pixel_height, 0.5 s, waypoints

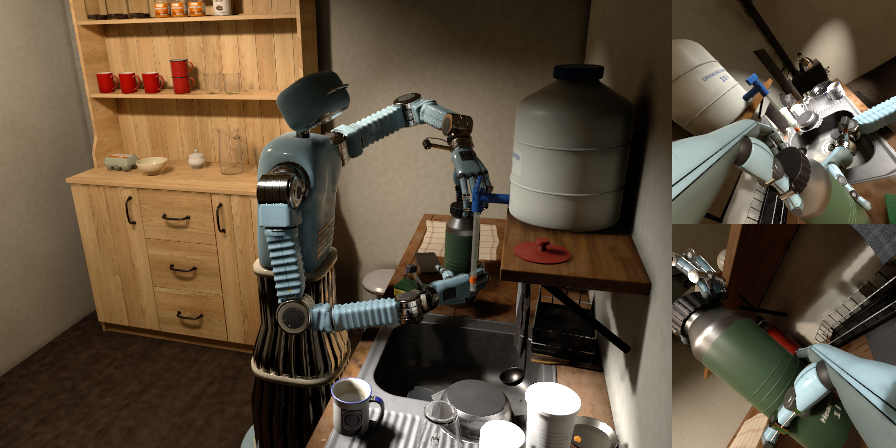R 320 693 1456, 0 0 100, 100 -3 0, 92, tips 16 35 129, 25 143 127, 7 143 128, -11 143 122, -27 150 106. L 328 508 1452, 0 100 1, -7 -1 100, 75, tips 17 -43 128, 25 -135 128, 6 -135 127, -11 -132 122, -28 -134 106. Camera 795, -1 35 94, 100 3 0

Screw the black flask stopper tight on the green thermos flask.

R457267100500500500484t498514501i500485502m500491501r500495501l500500500 L464206286497532500497t500499500i500502500m500501500r500500500l500501500
